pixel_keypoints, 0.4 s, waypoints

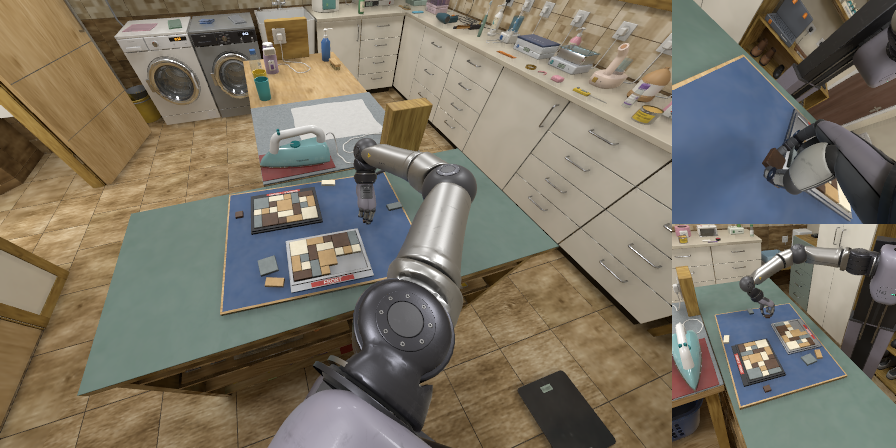R 98 -20 744, 0 60 80, 1 80 -60, 11, tips 13 24 104, 13 56 105, 6 38 53, -8 36 47. Base. Head -57 52. Camera 633, 0 -61 -79

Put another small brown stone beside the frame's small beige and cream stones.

R521476433521513434516519447t500508498i501491498m500499500r500499501 B500500500
